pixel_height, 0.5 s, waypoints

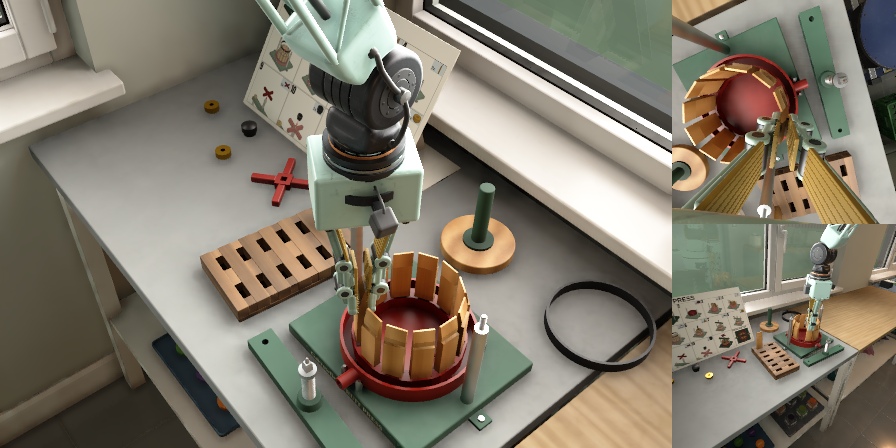R 26 766 637, 0 100 0, -99 0 -14, 10. Base. Camera 906, -1 71 71, 100 1 0

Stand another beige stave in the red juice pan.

R360304118500500499490 B500500500
